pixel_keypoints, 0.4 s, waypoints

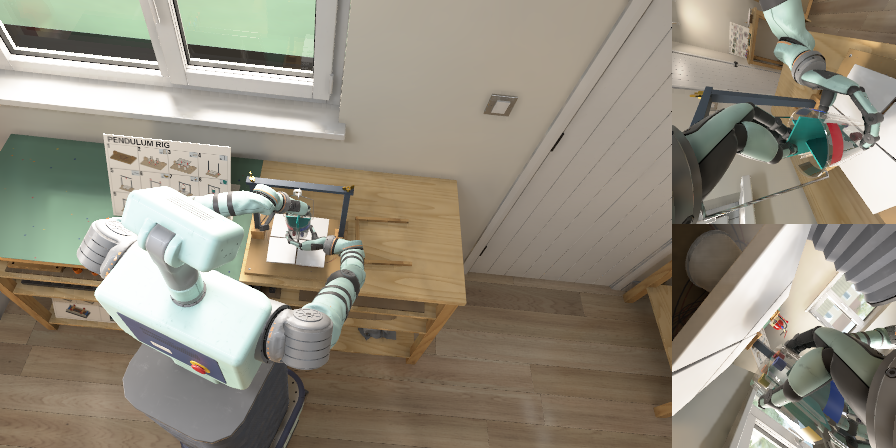R -125 22 1595, -53 -65 54, -85 42 -32, 63, tips 9 0 105, 18 74 106, 4 76 106. L -118 -40 1523, -6 6 100, -100 -5 -5, 0, tips 14 -34 104, 21 -43 105, 6 -44 105. Base. Camera 1486, 7 -53 -84

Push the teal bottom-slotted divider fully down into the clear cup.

R480546497471502496453515499t510529499i500486500m501485498 L461475499459480500466481499t501471484i495513494m498515490 B500500500
